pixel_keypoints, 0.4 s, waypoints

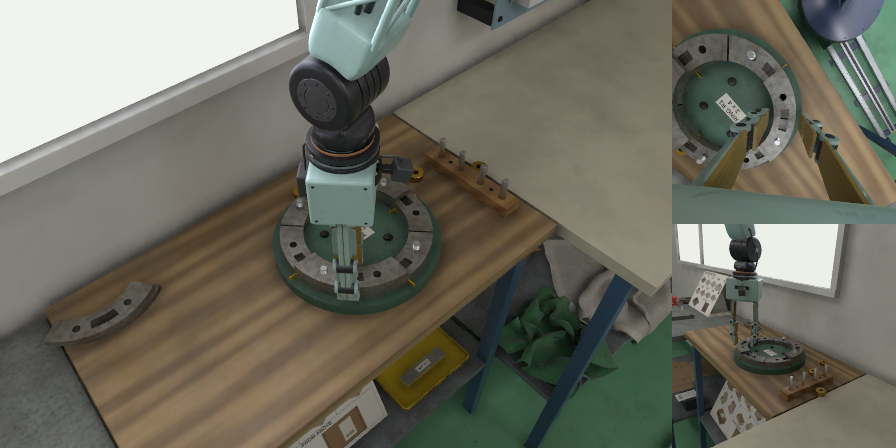R 22 71 871, 5 68 74, -11 74 -67, 58. Base. Camera 1585, -5 -67 -74

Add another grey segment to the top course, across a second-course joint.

R510480492515533493511593492 B500500500
